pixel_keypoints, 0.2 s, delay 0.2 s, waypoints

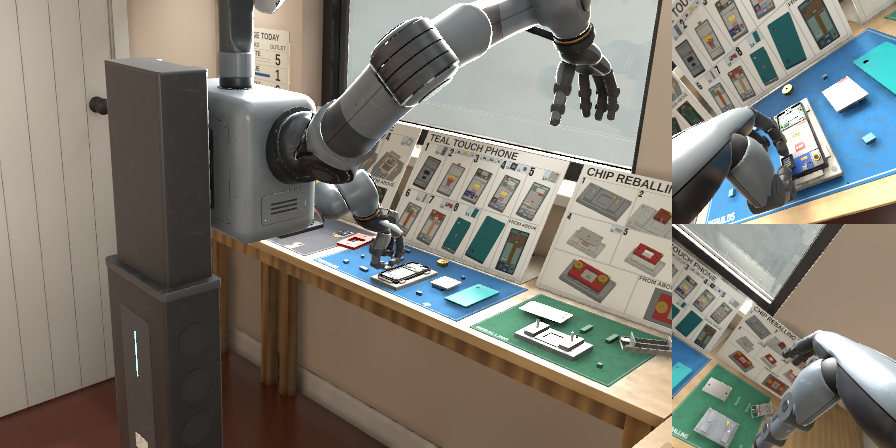R 415 -190 1324, -2 95 32, 75 -20 63, 96, tips 17 -13 122, 29 106 123, 6 107 125, -18 107 121. L 112 98 1719, -5 96 28, -59 20 -78, 5, tips 17 -30 107, 25 -58 109, 6 -44 68, -13 -41 60. Base. Camera 667, 3 -95 -32

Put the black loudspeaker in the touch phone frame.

R745231501717341500754331500t500500500 L552488500546565502550562499t500498499i500503498m500500500r500500500 B500500500
